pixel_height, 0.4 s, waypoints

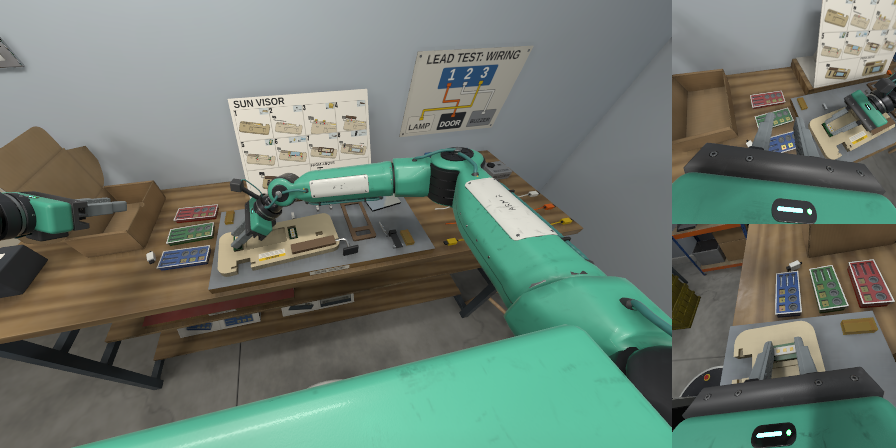R -271 492 389, -73 65 -21, -28 0 96, 31. L -458 321 340, 18 59 79, 97 1 -23, 30. Base. Head -12 48. Camera 561, 0 74 67, 100 0 0

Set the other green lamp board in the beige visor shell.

R237239060500500501490 L110204240 B500500500
